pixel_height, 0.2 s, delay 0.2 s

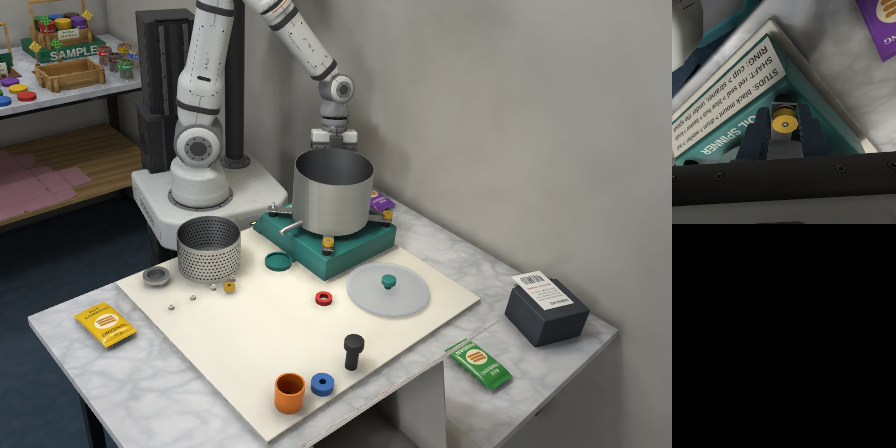R 58 765 1385, 4 96 -27, 99 0 14, 26. Base. Camera 872, 5 55 84, 100 -9 0

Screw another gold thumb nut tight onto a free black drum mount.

R333180107500500501499 B500500500
